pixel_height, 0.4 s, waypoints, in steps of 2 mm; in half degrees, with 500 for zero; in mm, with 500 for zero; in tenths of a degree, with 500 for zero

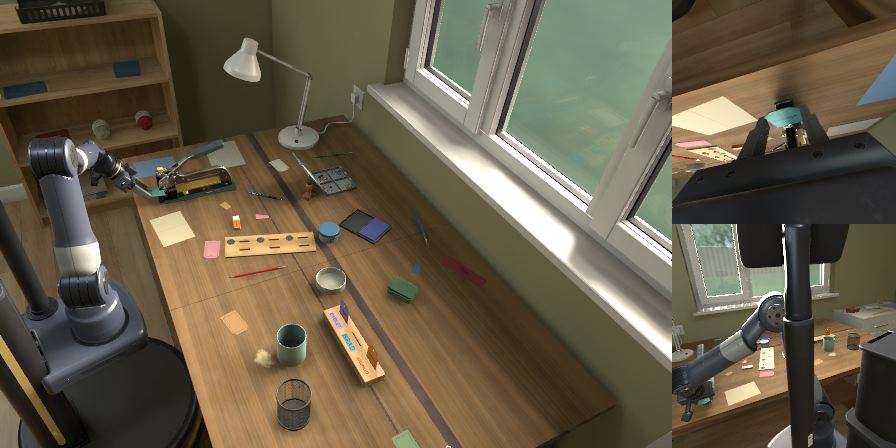R -593 1119 1398, 53 81 25, -45 2 89, 47. Base. Camera 1929, 4 66 75, 100 -5 0

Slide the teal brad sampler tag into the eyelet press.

R143191405500497499490 B500500500
